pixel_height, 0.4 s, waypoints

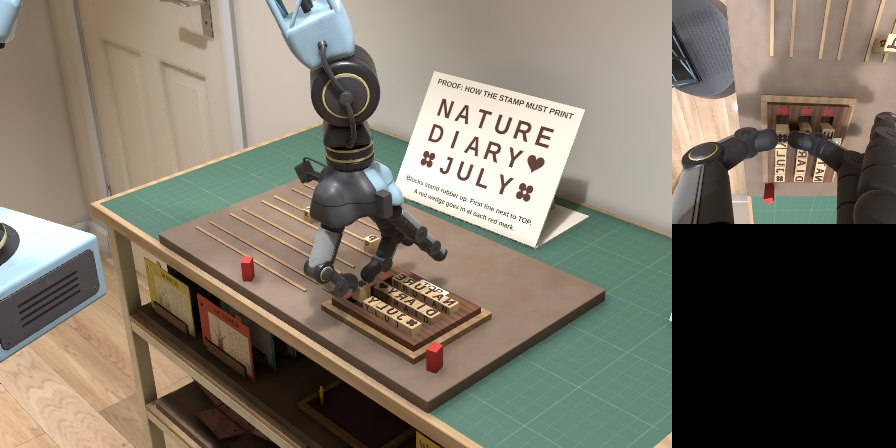R 2 628 1050, 3 100 2, 76 -4 65, 11, tips 0 -19 158, 30 118 163, 0 14 160, -30 118 163. Camera 695, -2 46 89, 100 5 0

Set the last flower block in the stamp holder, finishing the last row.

R360286060500500500489t500502499i500500500m500497499r500501500
